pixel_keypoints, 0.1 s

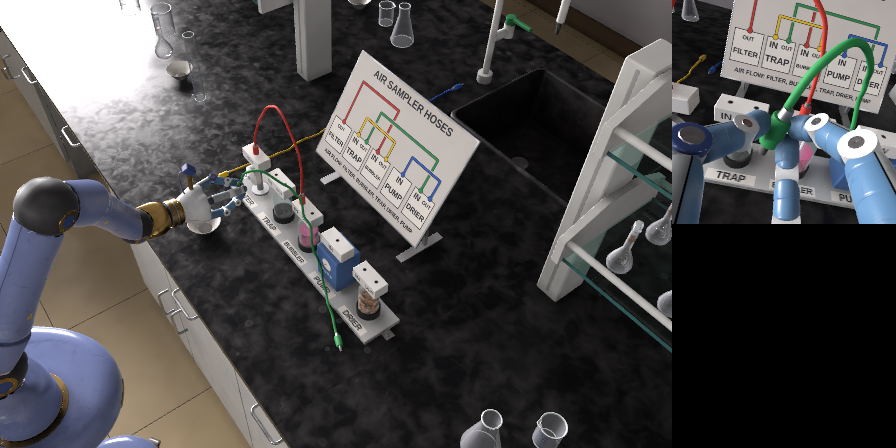R -223 -77 1507, 78 -33 53, 54 78 -31, 10, tips 0 -19 147, 9 6 148, -6 7 147. Base. Camera 2152, 0 -66 -76

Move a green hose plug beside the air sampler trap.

R362455531410432519413441520t500527485i499485495m504483493 B500500500
